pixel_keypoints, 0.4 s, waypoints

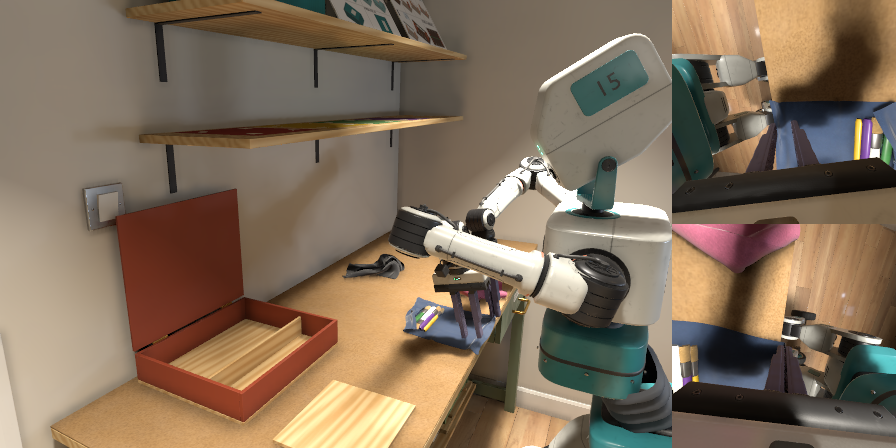R 439 242 1330, 19 98 9, 84 -11 -53, 2. L 342 272 1216, 24 96 16, -84 12 53, 27. Base. Camera 596, -1 -97 -25

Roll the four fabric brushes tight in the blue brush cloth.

R650566500655629498660629502 L626587495625653495643653495 B500500500
